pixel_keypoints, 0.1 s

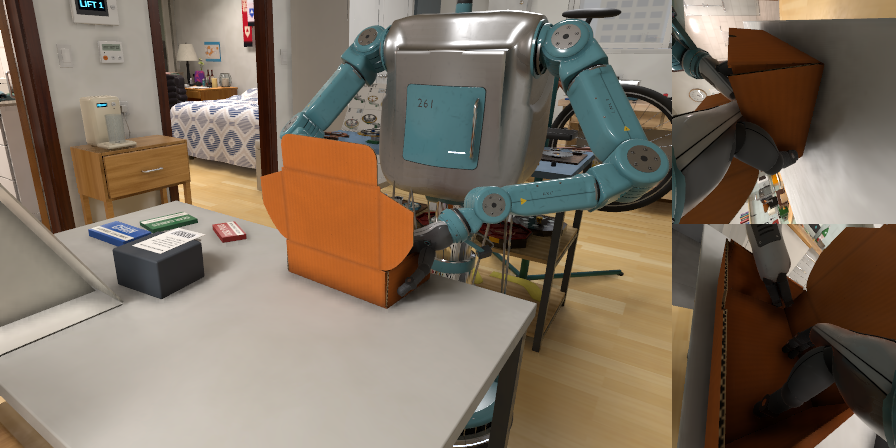R -2 79 960, -1 95 32, 19 32 -93, 87, tips 18 -6 124, 21 97 126, 4 96 125. L 107 112 835, -43 81 -40, 83 18 -53, 10, tips 16 -35 123, 21 -59 123, 4 -61 124. Base. Camera 415, 1 -94 -34

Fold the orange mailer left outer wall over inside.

R498476502493545499501575506t498503500i500499500m499502500 L584521507570606500549596507t499506500i500493501m500495501 B500500500
